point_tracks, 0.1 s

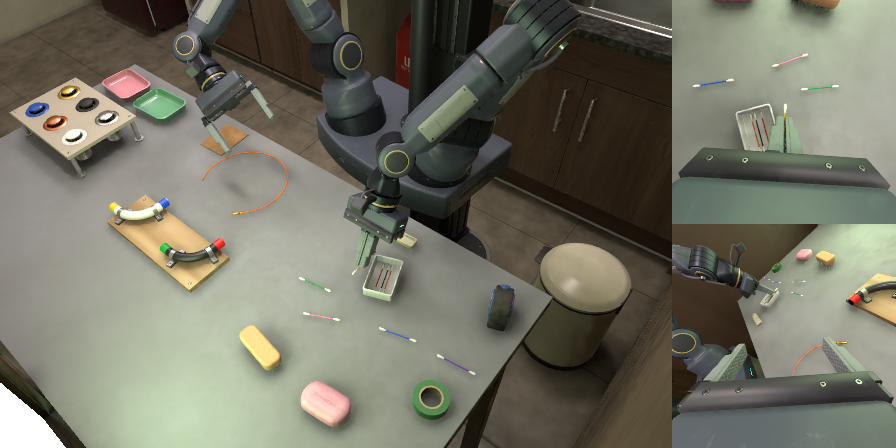R -191 -202 1184, 57 81 -11, -80 58 13, 110. L 52 70 1065, -23 86 45, -76 -45 47, 1. Camera 901, -7 -66 -75
0: (216.7, 86.6, 1.198)
1: (270.5, 111.8, 1.176)
2: (223.7, 148.0, 1.193)
10: (378.3, 204.7, 1.011)
11: (357.5, 256.1, 1.070)
12: (366.0, 261.3, 1.060)

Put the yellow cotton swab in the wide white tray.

10: (382.7, 205.5, 1.011)
11: (365.6, 259.6, 1.065)
12: (374.6, 263.4, 1.057)
